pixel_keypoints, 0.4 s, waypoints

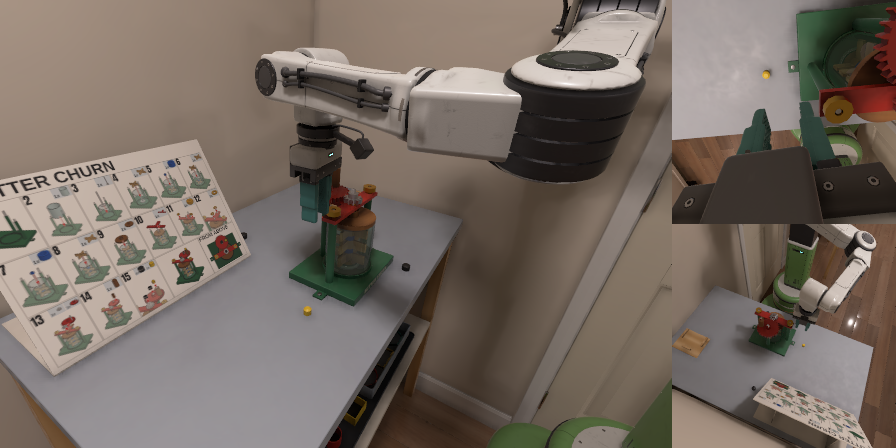R -37 -24 612, -6 89 46, 45 -39 80, 33. Base. Camera 472, 6 -88 -46

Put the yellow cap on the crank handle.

R473518565464610560478589557 B500500500
